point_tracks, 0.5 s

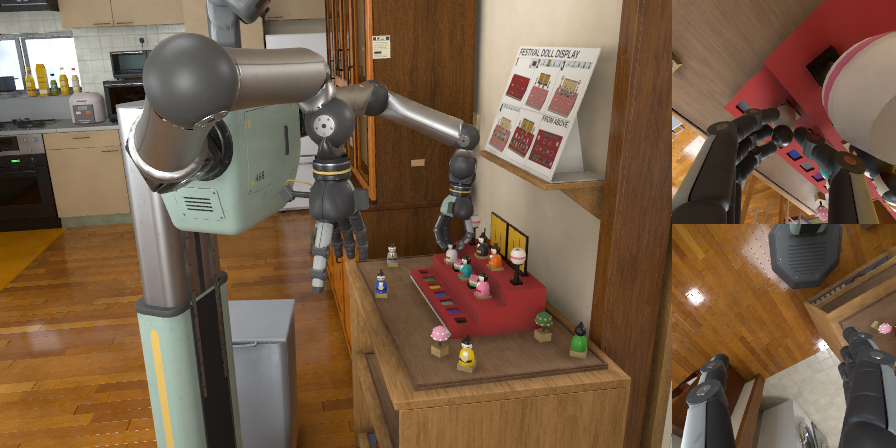R 0 68 968, 4 95 30, 36 -29 89, 126, tips 0 -75 145, 23 74 147, 0 74 147, -23 74 147. L 339 59 1711, -8 96 25, 80 21 -56, 24, tips 0 20 145, 23 -14 146, 0 -21 147, -23 -15 146. Base. Camera 727, -4 -95 -30
0: (331.9, 193.6, 0.931)
1: (317.6, 281.4, 0.903)
2: (349.7, 249.5, 1.032)
3: (0.000, -0.075, 0.145)
4: (0.023, 0.074, 0.147)
5: (0.000, 0.074, 0.147)
6: (-0.023, 0.074, 0.147)
10: (457.2, 203.1, 1.681)
11: (458.8, 245.1, 1.699)
12: (445.0, 241.6, 1.723)
13: (0.000, 0.020, 0.145)
14: (0.023, -0.014, 0.146)
15: (0.000, -0.021, 0.147)
16: (-0.023, -0.015, 0.146)
base: (0.000, 0.000, 0.000)

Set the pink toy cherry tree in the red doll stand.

0: (331.6, 193.5, 0.931)
1: (317.4, 281.4, 0.903)
2: (349.6, 249.4, 1.032)
10: (455.1, 196.8, 1.604)
11: (459.5, 240.8, 1.622)
12: (441.6, 237.8, 1.643)
13: (0.000, 0.026, 0.145)
14: (0.023, -0.024, 0.147)
15: (0.000, -0.024, 0.147)
16: (-0.023, -0.024, 0.146)
